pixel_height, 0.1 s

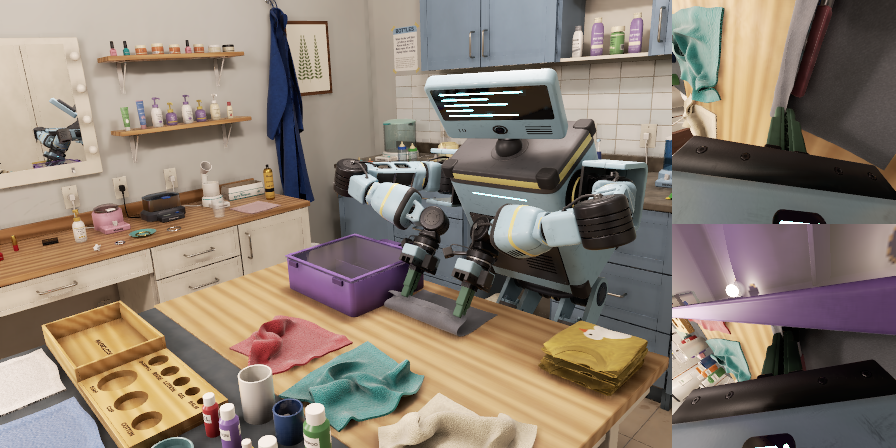R 150 573 1303, -43 83 -36, 64 56 53, 3. L 259 574 1167, -44 82 -36, 63 57 53, 2. Base. Camera 619, -2 27 96, 100 7 0

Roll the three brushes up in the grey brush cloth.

R406291047500500500506 L459311046499500501506 B500500500
